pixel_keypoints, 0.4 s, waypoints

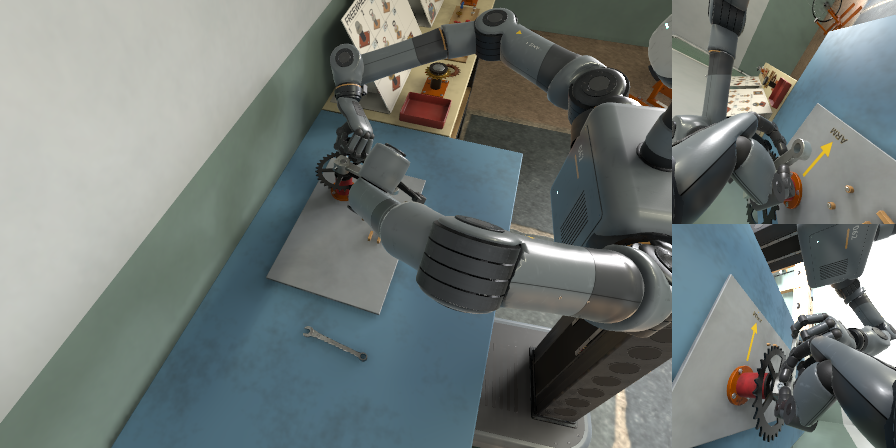R 22 -156 1059, -42 84 35, 64 55 -54, 0, tips 17 35 107, 25 55 109, 6 44 72, -13 40 64. L 97 -95 1012, -25 42 87, -41 77 -49, 4, tips 17 -31 107, 25 -59 109, 6 -45 63, -13 -42 57. Camera 1682, -3 -61 -79

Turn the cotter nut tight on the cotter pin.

R515327519506402502510404497t501507497i499495497m500500496r500500496 L560394501539442502542434499t503490497i499511494m500500500r500499499
